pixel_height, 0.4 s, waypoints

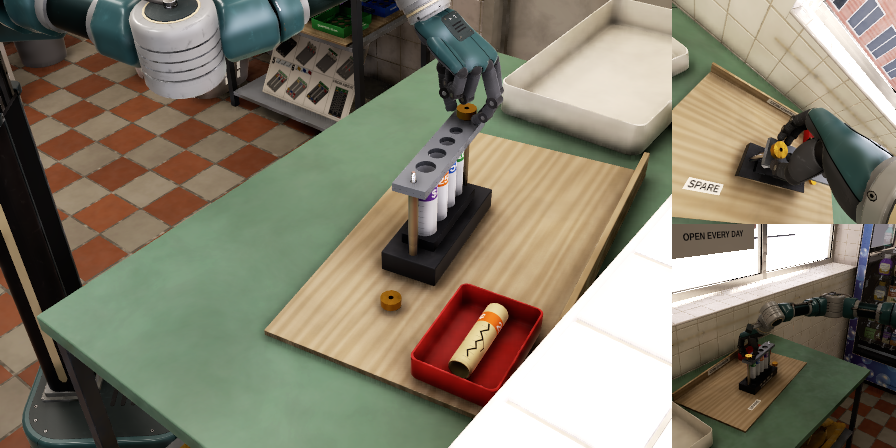R 148 569 977, -2 100 -1, 77 1 -64, 31, tips 16 24 124, 23 70 125, 6 70 125, -10 41 56, -22 42 51. Base. Camera 748, -3 61 79, 100 5 0

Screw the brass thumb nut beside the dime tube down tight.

R466106180502400500502t499499500i500500500m500501500r500499506l501498506 B500500500
